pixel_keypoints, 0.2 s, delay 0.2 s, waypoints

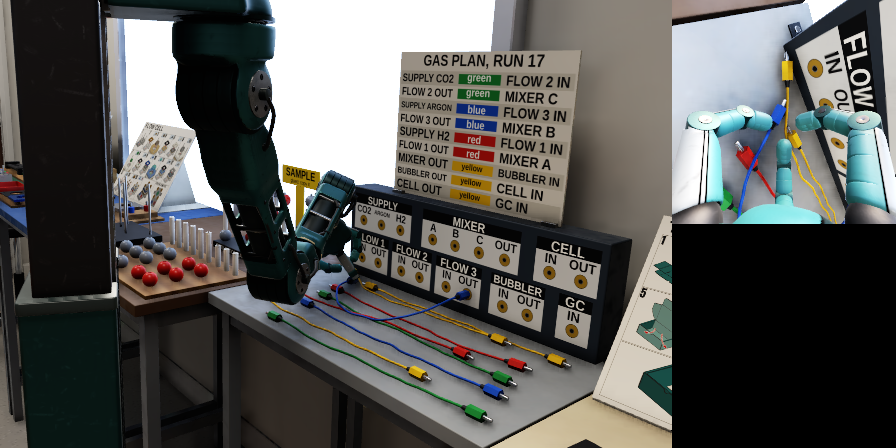R 31 100 1446, 41 66 63, 91 -22 -36, 30, tips 0 -24 137, 20 12 137, -20 12 137. Base. Camera 456, 3 -97 -22

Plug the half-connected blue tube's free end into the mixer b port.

R497532513509584512527579515i500500501m500500500 B501500500
